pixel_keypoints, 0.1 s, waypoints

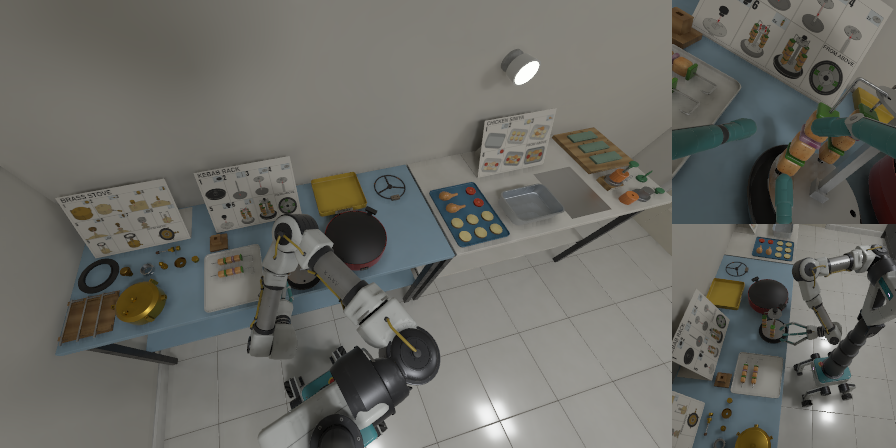R -224 203 1044, -22 -55 80, 97 -22 12, 53, tips 0 -33 199, 29 16 199, -28 16 199. Base. Camera 1131, 0 -54 -84

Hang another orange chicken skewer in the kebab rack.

R422608489419580508441579500t500500500i499500500m501500500 B500500500
